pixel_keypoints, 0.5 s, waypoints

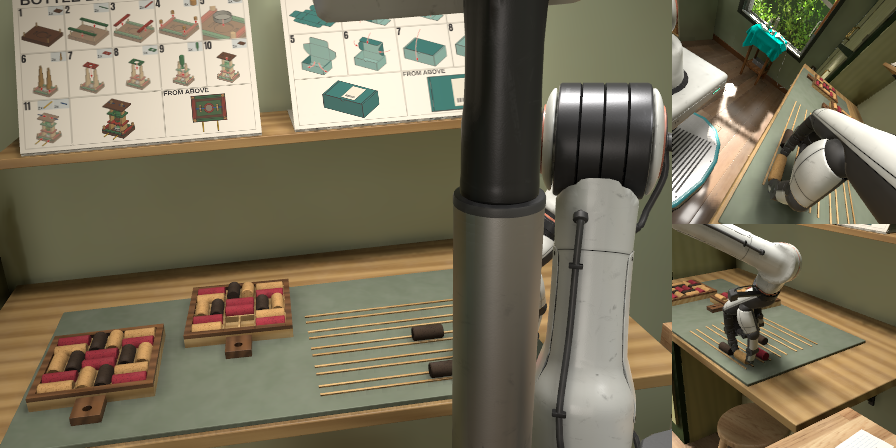R 252 194 1073, 6 93 36, -99 10 -10, 27, tips 21 32 176, 22 99 178, 9 62 100, -14 57 89, -30 57 80. Base. Camera 629, -6 -93 -36

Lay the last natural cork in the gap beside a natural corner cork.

R624532500633638497612637506t501516497i501485497m500500492r500501492l500502494 B500500500
